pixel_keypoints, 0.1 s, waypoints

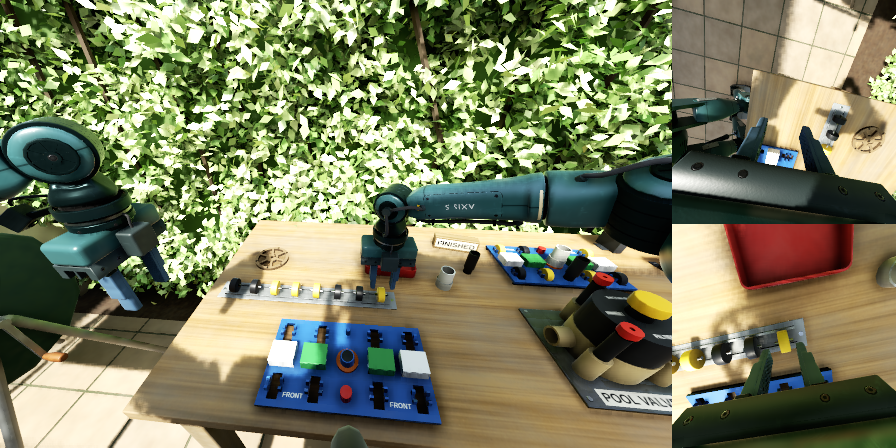R 109 138 526, 0 85 53, 100 4 -6, 34. L -295 99 348, 0 85 52, 8 -52 85, 45. Base. Camera 462, 0 -85 -53

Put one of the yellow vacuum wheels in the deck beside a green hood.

R554533512534589513557593515 L270495498326571499293619500 B500500500
